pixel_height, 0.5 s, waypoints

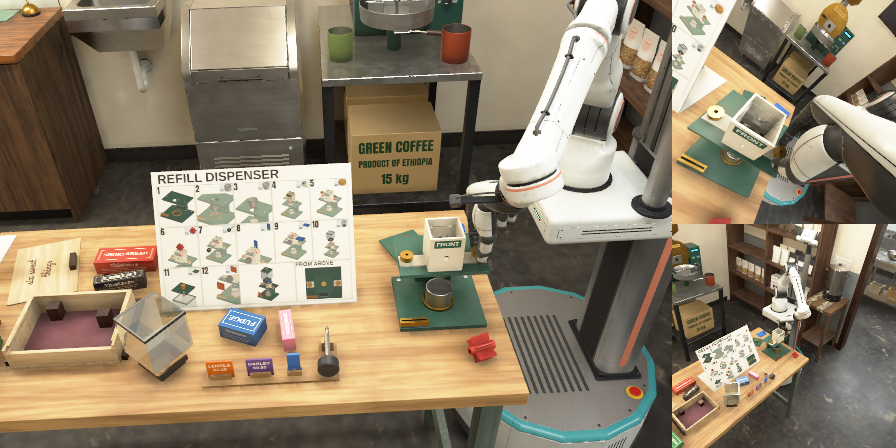R 263 784 942, -1 100 0, -5 0 100, 12, tips 21 43 176, 22 89 178, 9 63 99, -14 58 89, -31 58 79. Base. Camera 940, -2 61 80, 100 3 0

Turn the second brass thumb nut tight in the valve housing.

R477246155500500500489t481508500i518492500m500500500r500500500l500500500 B500500500
